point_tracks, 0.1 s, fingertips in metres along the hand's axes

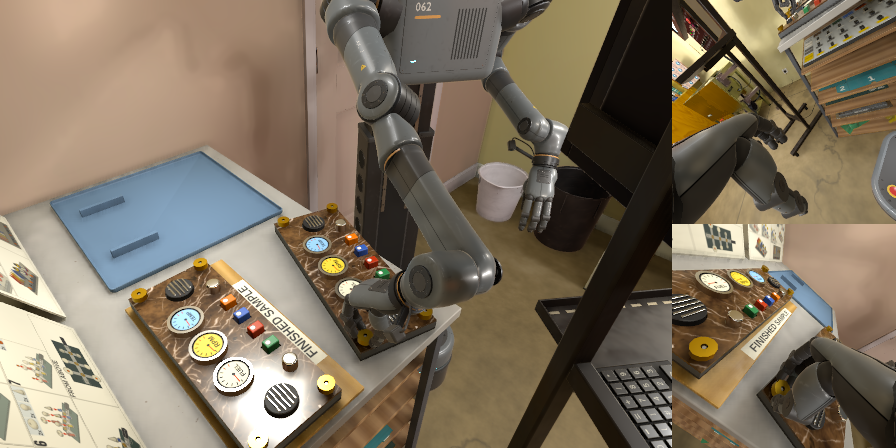R 51 189 755, -1 80 61, -72 -43 55, 20, tips 17 29 123, 25 66 124, 6 66 124, -14 43 57. L 514 -22 1195, -2 80 60, 27 -57 77, 80, tips 17 2 123, 28 -94 124, 6 -95 125, -17 -96 121. Base. Camera 1533, 1 -80 -60
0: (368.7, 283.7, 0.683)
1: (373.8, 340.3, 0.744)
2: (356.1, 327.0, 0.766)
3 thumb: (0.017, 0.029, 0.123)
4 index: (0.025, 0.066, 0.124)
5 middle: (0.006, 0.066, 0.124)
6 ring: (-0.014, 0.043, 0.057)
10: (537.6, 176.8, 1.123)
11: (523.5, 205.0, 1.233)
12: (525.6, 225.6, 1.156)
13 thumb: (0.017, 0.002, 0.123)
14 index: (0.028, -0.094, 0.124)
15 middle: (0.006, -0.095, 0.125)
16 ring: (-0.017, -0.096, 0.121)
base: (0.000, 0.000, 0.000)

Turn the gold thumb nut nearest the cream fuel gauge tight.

0: (369.3, 280.5, 0.677)
1: (375.6, 337.5, 0.739)
2: (356.5, 324.5, 0.761)
3 thumb: (0.017, 0.028, 0.123)
6 ring: (-0.014, 0.041, 0.057)
10: (537.6, 176.7, 1.123)
11: (523.5, 204.9, 1.234)
12: (525.7, 225.6, 1.156)
13 thumb: (0.016, 0.001, 0.123)
16 ring: (-0.016, -0.095, 0.121)
